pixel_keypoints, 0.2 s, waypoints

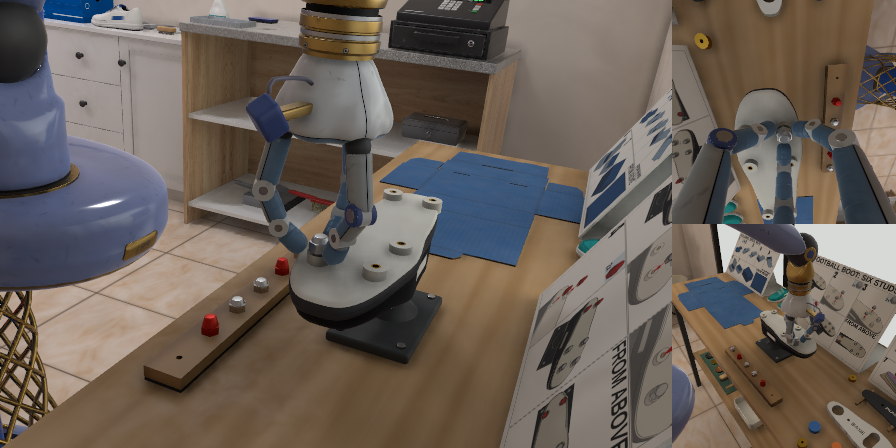R -12 12 511, -9 92 38, -52 -37 77, 22, tips 0 -19 146, 16 10 146, -16 9 146. Base. Camera 356, 8 -92 -38

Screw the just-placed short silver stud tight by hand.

R498303500495531506475508494t500504500i497498500m503498500 B500500500
